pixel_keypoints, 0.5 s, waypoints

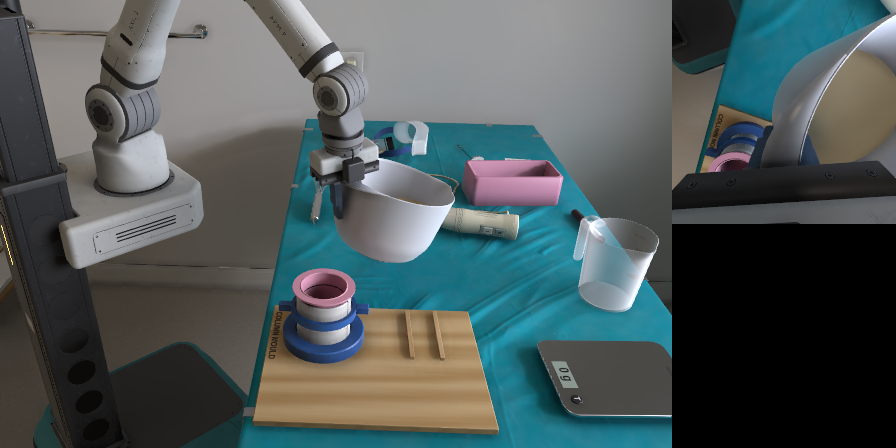R 19 -28 1084, 5 83 56, 90 -28 34, 24. Base. Camera 701, 2 -87 -49

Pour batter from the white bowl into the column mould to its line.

R453341444452442450463439441 B500500500
